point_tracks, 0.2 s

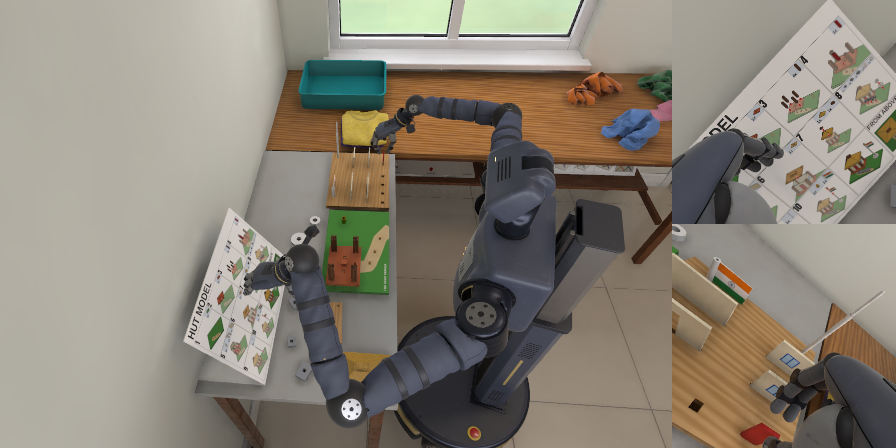R 187 -290 1662, 4 64 77, -100 -3 8, 20, tips 15 29 125, 23 64 125, 6 64 125, -10 40 66, -21 39 60. L -159 168 1096, 4 64 77, 94 23 -24, 96, tips 15 12 123, 21 -106 124, 4 -106 125, -13 -107 122, -28 -104 102. Base. Camera 1187, -4 -64 -77
0: (384.2, 123.9, 1.570)
1: (387.9, 149.0, 1.661)
2: (377.6, 148.9, 1.664)
3: (0.015, 0.029, 0.125)
4: (0.023, 0.064, 0.125)
5: (0.006, 0.064, 0.125)
6: (-0.010, 0.040, 0.066)
7: (-0.021, 0.039, 0.060)
10: (266.0, 261.5, 1.004)
11: (294.2, 294.0, 1.083)
12: (253.5, 281.9, 1.110)
13: (0.015, 0.012, 0.123)
14: (0.021, -0.106, 0.124)
15: (0.004, -0.106, 0.125)
16: (-0.013, -0.107, 0.122)
17: (-0.028, -0.104, 0.102)
base: (0.000, 0.000, 0.000)

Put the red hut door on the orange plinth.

0: (384.3, 125.3, 1.575)
1: (387.7, 150.2, 1.666)
2: (377.5, 150.1, 1.669)
5: (0.006, 0.065, 0.125)
10: (266.1, 261.6, 1.004)
11: (294.2, 294.1, 1.082)
12: (253.5, 282.0, 1.110)
